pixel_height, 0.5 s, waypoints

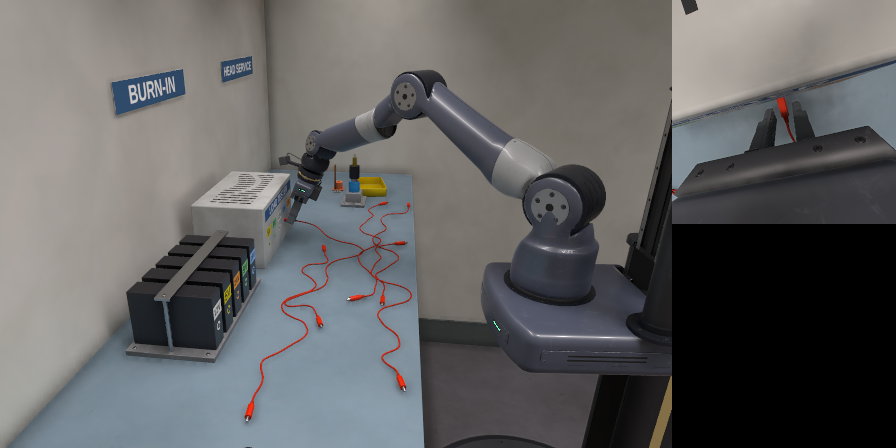R -119 496 1307, -37 93 5, 12 0 99, 25. Camera 557, 0 37 93, 100 -1 0

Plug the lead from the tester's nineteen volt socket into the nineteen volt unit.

R305210099500464500500
